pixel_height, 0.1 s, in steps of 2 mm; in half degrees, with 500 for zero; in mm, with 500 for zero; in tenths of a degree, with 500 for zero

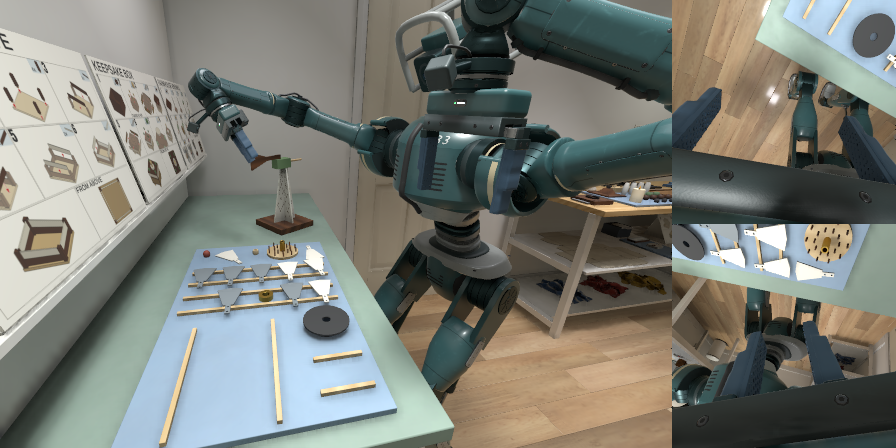R -224 119 840, 56 82 -11, -40 38 84, 36. L 164 92 395, 0 100 1, -48 -1 87, 110. Base. Camera 1209, 1 34 94, 100 -4 0

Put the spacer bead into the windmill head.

R249177514517500509500 L457190559
